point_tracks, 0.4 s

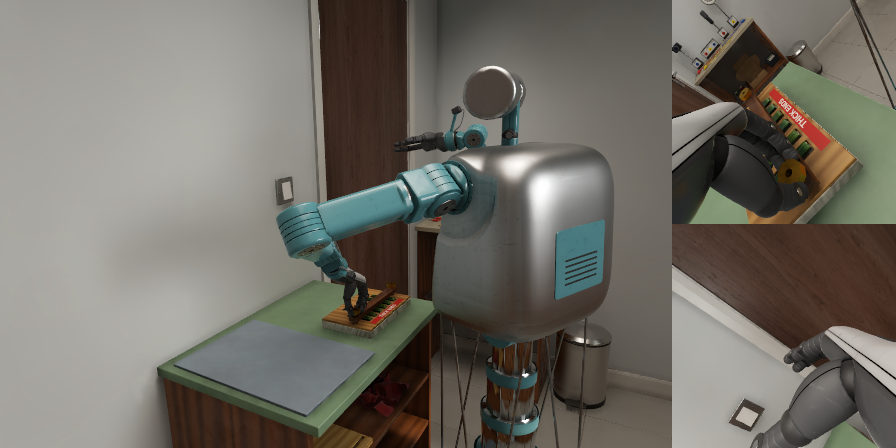R 212 -256 1507, -98 11 -15, -15 1 99, 96, tips 15 -12 123, 21 106 124, 4 106 125. L 53 239 1330, 3 97 23, -62 20 -76, 23, tips 16 -28 124, 24 -65 125, 7 -66 125. Base. Camera 615, -4 -97 -23
0: (437.7, 139.1, 1.525)
1: (407.4, 139.0, 1.450)
2: (396.7, 145.3, 1.564)
3: (0.015, -0.012, 0.123)
4: (0.021, 0.106, 0.124)
5: (0.004, 0.106, 0.125)
10: (353.0, 267.5, 1.302)
11: (349.5, 310.8, 1.314)
12: (358.4, 305.7, 1.346)
13: (0.016, -0.028, 0.124)
14: (0.024, -0.065, 0.125)
15: (0.007, -0.066, 0.125)
base: (0.000, 0.000, 0.000)

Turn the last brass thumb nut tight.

0: (437.6, 139.1, 1.525)
1: (407.3, 139.0, 1.450)
2: (396.6, 145.3, 1.564)
10: (353.0, 267.4, 1.303)
11: (349.4, 308.6, 1.329)
12: (359.1, 307.8, 1.332)
13: (0.015, -0.037, 0.122)
14: (0.023, -0.061, 0.124)
15: (0.007, -0.060, 0.124)
